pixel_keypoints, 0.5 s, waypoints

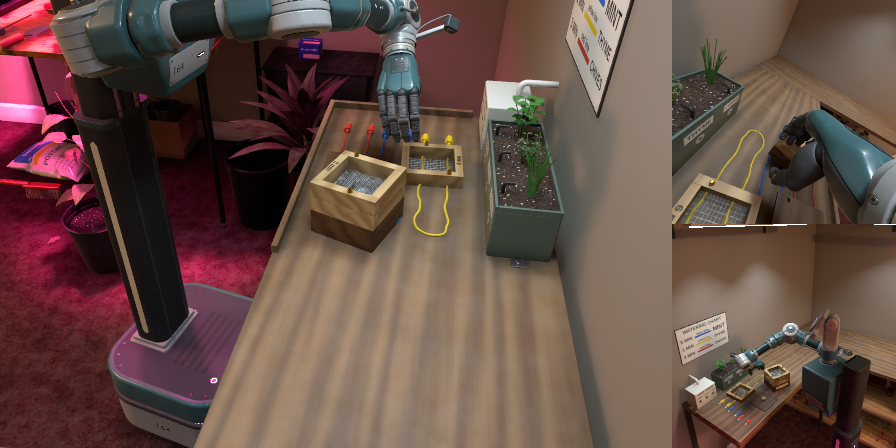R 146 -177 1099, 16 91 39, -17 42 -89, 46, tips 15 16 124, 21 77 125, 4 77 125, -12 83 121, -27 83 110. Base. Camera 668, 0 -80 -60

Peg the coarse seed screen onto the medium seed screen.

R580296540596370544600388553t500499500i500500500m500500500r500496500l499496499 B500499500
